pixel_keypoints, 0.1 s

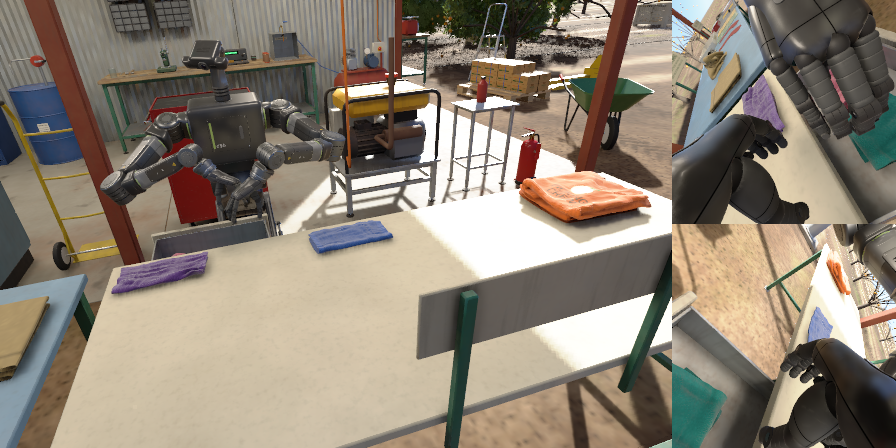R -365 -66 1444, 15 97 20, 96 -19 19, 69, tips 15 5 124, 21 89 125, 4 89 126, -13 89 121, -27 89 109. L -299 -25 1358, 8 93 35, 96 -16 21, 68, tips 15 -5 124, 21 -88 125, 4 -88 125, -13 -89 121, -28 -91 109. Base. Camera 1516, -6 -87 -48

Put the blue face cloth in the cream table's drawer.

R400418489392472488420464490t500500500i500500500m500500500r500500500l499501500 L413434488433483489403490487t500500500i500500500m500499500r500499500l500501500
